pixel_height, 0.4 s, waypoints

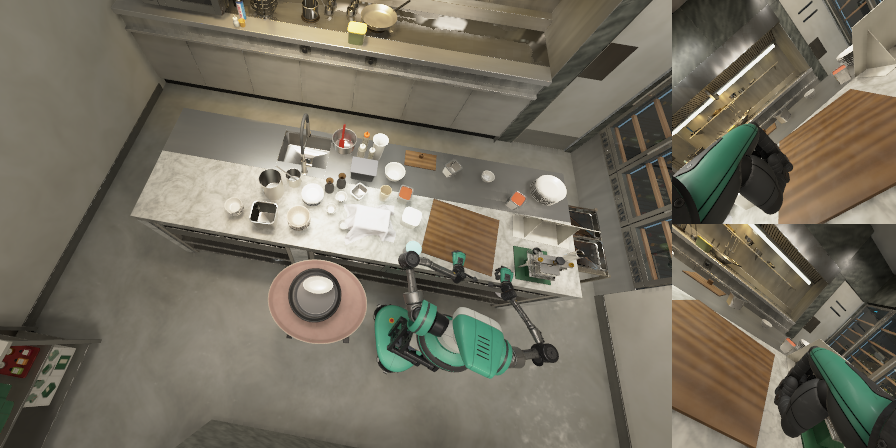R 1118 1722 389, 14 90 40, 31 -43 85, 0, tips 24 43 80, 18 46 124, 6 44 74, -10 40 66, -22 39 60. L 871 1722 478, 14 90 41, -31 43 -85, 0, tips 21 -44 80, 17 -47 124, 6 -44 74, -10 -40 66, -22 -38 59. Base. Camera 1925, 5 93 37, 100 -5 0

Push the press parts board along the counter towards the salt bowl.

R484274068500500500500t499501500i498503500m500500500r500500500l500500500 L447261068500500500500t500500500i500498500m500500500r500500500l500500501 B500500500
